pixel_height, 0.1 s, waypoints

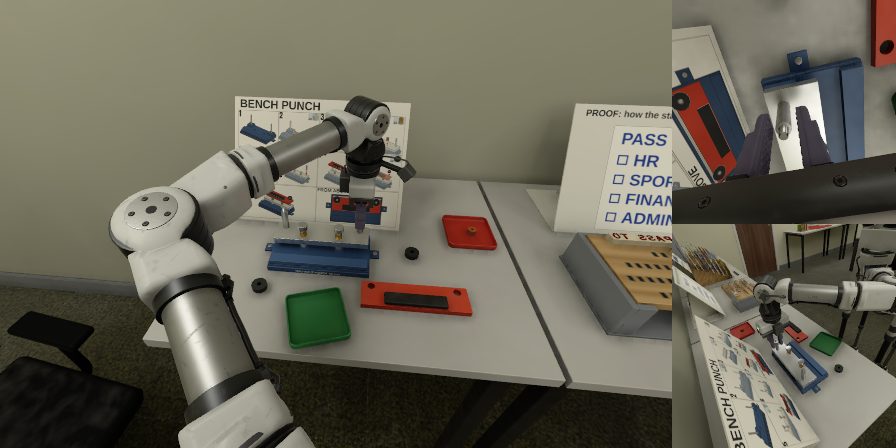R 53 432 531, 0 100 0, -10 1 -99, 24. Base. Head 5 40. Camera 516, 0 64 77, 100 0 0

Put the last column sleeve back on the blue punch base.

R360218084499499499506 B500500500 E496501
